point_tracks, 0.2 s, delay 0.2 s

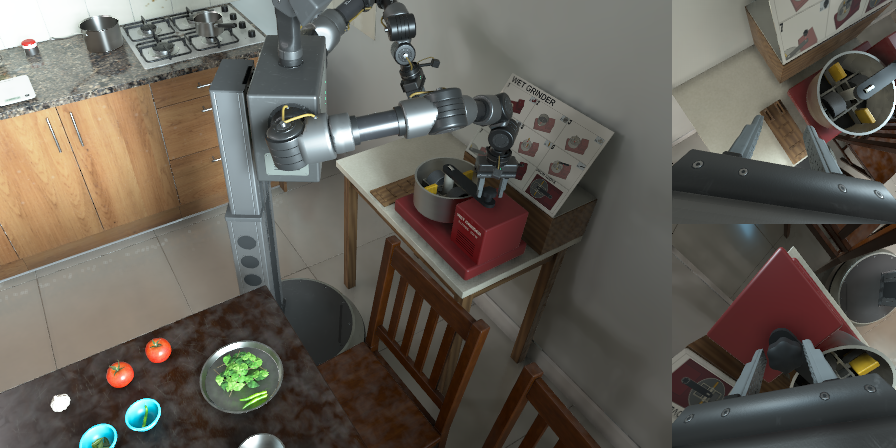R 463 -95 1675, 0 74 67, -100 -1 2, 51. L 302 -400 1904, 41 75 52, -27 65 -71, 56. Base. Camera 1314, -1 -74 -67
0: (496.4, 159.0, 1.594)
1: (500.7, 191.7, 1.675)
2: (476.9, 191.4, 1.676)
10: (411.3, 75.1, 1.842)
11: (421.5, 111.8, 1.877)
12: (425.0, 100.7, 1.932)
base: (0.000, 0.000, 0.000)

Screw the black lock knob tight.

0: (496.1, 158.9, 1.595)
1: (493.8, 185.6, 1.696)
2: (483.2, 197.6, 1.654)
